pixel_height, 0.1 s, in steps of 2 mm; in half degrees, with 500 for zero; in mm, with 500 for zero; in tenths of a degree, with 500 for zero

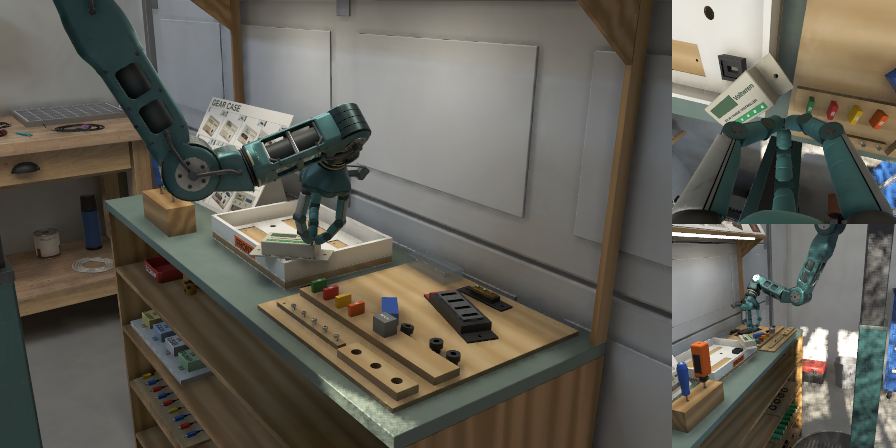R -44 428 1194, -21 98 6, 19 10 -98, 5, tips 0 -10 152, 9 5 152, -10 6 153. Base. Camera 1389, 0 32 95, 100 1 0

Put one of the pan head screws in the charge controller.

R325229480503491510495t500504498i495497497m505496497 B500500500
